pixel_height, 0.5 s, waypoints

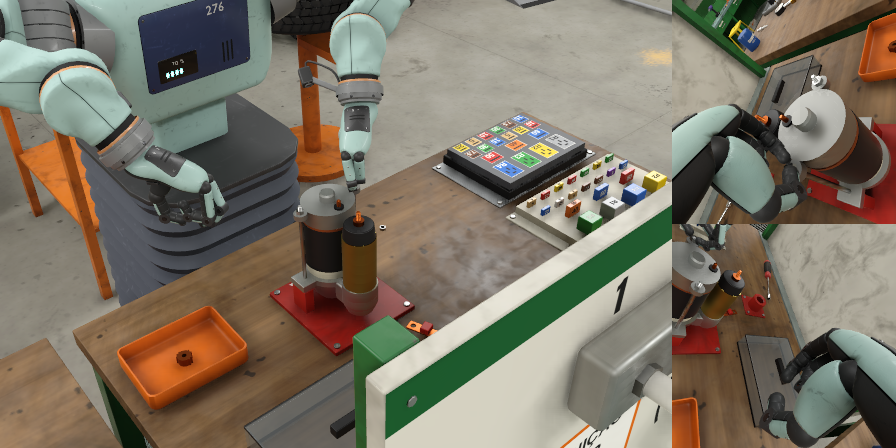R -187 543 726, 1 100 0, 98 -1 -20, 6, tips 14 26 91, 15 53 92, 5 36 62. L 4 612 908, 1 100 1, 0 -1 100, 1, tips 15 -28 90, 15 -47 92, 5 -37 53. Base. Camera 795, -2 60 80, 100 3 0

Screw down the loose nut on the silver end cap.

R191226252500500500499t500500500i500500500m500500500 L352185181500561501499t500494498i502507496m500500501 B500500500
